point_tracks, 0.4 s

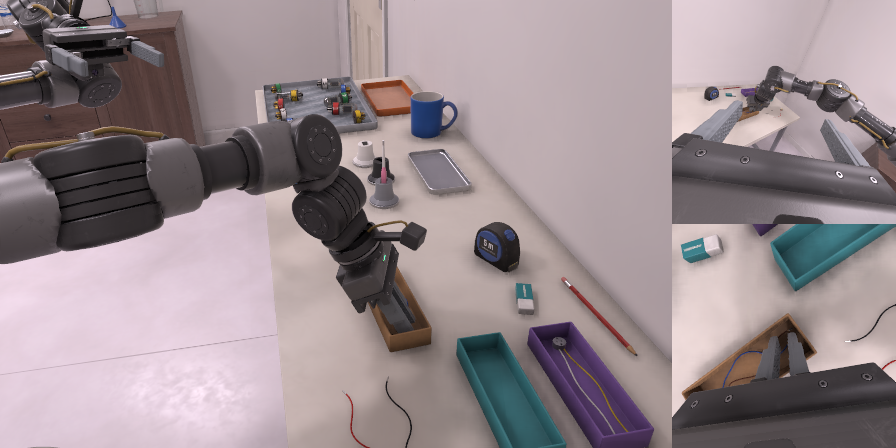R 96 136 791, 50 78 37, -19 52 -83, 13. L -314 -235 827, 74 42 -52, -66 30 -69, 110. Camera 555, -6 -85 -52
0: (362.2, 255.1, 0.746)
1: (404.7, 313.2, 0.805)
2: (402.5, 328.7, 0.777)
10: (78.1, 40.9, 0.890)
11: (76.3, 66.5, 0.782)
12: (158.6, 57.2, 0.872)

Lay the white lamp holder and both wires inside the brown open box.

0: (352.7, 228.6, 0.731)
1: (397.7, 288.8, 0.790)
2: (395.8, 303.8, 0.762)
10: (78.0, 40.8, 0.890)
11: (76.3, 66.4, 0.782)
12: (158.6, 57.1, 0.872)
